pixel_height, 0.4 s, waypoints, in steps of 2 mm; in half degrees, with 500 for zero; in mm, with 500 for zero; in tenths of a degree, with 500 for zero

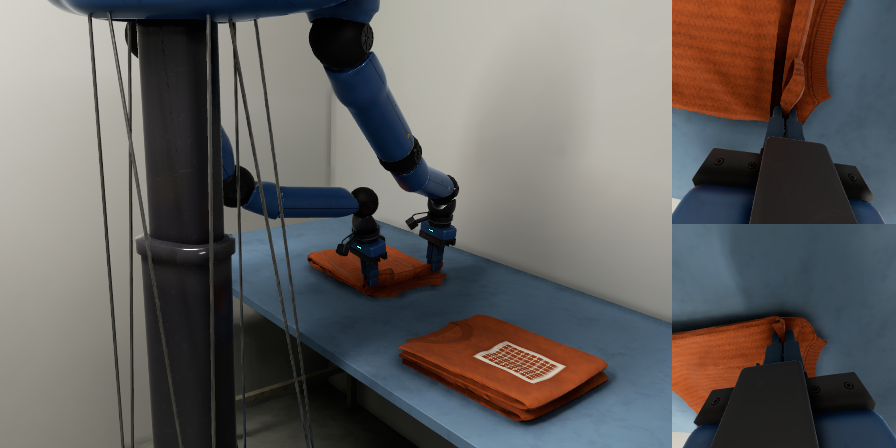R 277 597 1789, -6 99 9, 57 11 -82, 7. L 98 596 1663, 12 97 21, 57 11 -81, 7. Base. Camera 1435, 0 26 97, 100 -1 0

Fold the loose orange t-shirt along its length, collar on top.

R432264419500500500499 L370280418500500500498 B500500500
